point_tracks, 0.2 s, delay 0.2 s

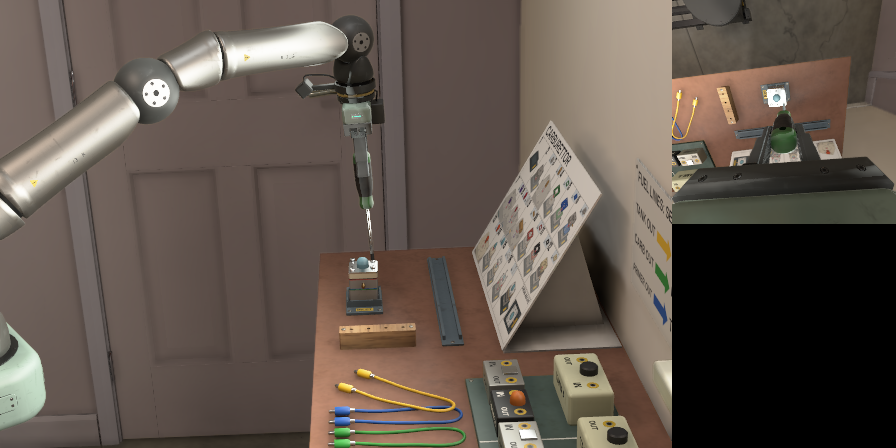R 46 -101 1935, 10 92 38, 4 -38 92, 32. Base. Camera 845, -5 -93 -35
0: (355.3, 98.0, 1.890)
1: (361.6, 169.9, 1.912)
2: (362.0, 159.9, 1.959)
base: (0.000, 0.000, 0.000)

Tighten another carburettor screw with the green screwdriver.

0: (356.1, 99.4, 1.892)
1: (357.5, 170.8, 1.918)
2: (366.5, 161.7, 1.957)
